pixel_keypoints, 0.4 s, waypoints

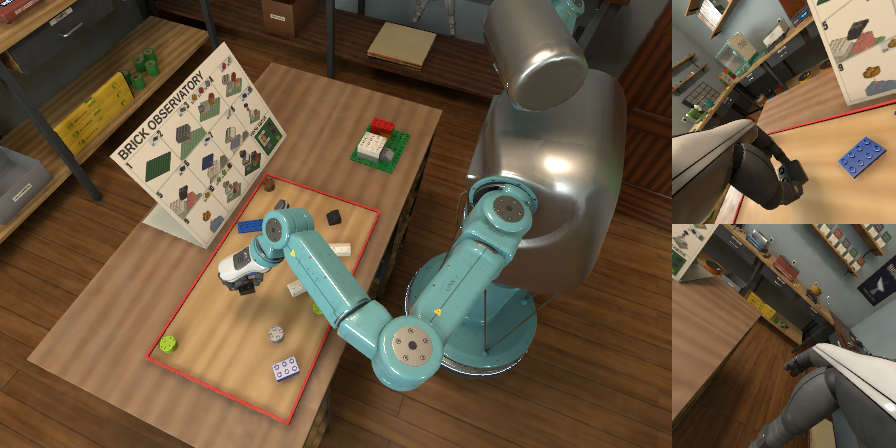R 283 -575 1202, -1 55 83, -82 -48 31, 96, tips 15 -12 123, 21 106 124, 4 106 125. L -189 125 872, -1 55 83, 96 -22 16, 14, tips 15 -26 124, 16 -66 125, 7 -44 63. Base. Camera 888, 1 -55 -83

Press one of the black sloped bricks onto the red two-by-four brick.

R606141500 L439478573449526561441522569t502481494i503518494m500500500
